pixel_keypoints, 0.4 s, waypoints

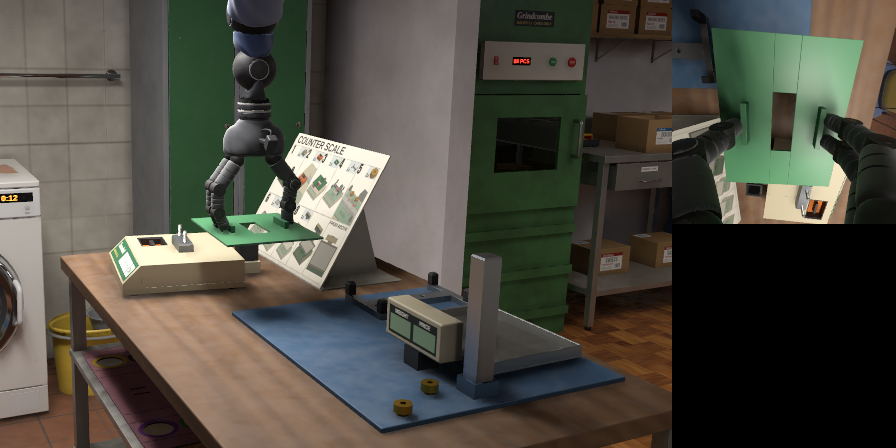R -150 -15 1570, -3 98 21, -90 6 -42, 105, tips 0 -66 177, 15 61 178, -15 61 178. Base. Camera 493, 3 -98 -21

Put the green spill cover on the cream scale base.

R372377567400466562344470571t500517500i500487500m500486500 B500500500
